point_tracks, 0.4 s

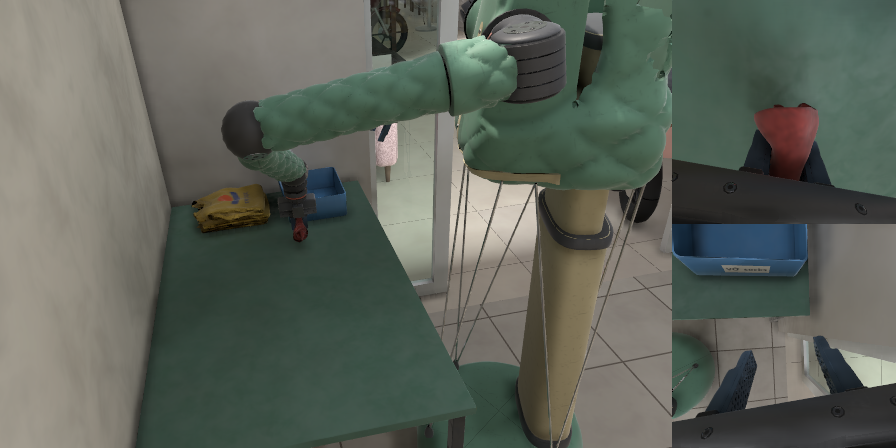R 143 -316 1914, -30 76 57, -36 -65 67, 60. L -110 27 1709, 7 86 50, 99 -13 8, 20. Base. Camera 923, -7 -86 -50
0: (388.8, 100.8, 1.845)
1: (381.2, 138.0, 1.887)
2: (371.7, 125.6, 1.941)
10: (295.3, 197.2, 1.649)
11: (306.0, 230.7, 1.711)
12: (293.0, 232.4, 1.708)
base: (0.000, 0.000, 0.000)

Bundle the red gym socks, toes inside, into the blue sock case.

0: (388.7, 100.9, 1.846)
1: (381.2, 138.0, 1.887)
2: (371.7, 125.6, 1.941)
10: (296.5, 184.1, 1.633)
11: (307.0, 218.4, 1.695)
12: (294.4, 220.1, 1.692)
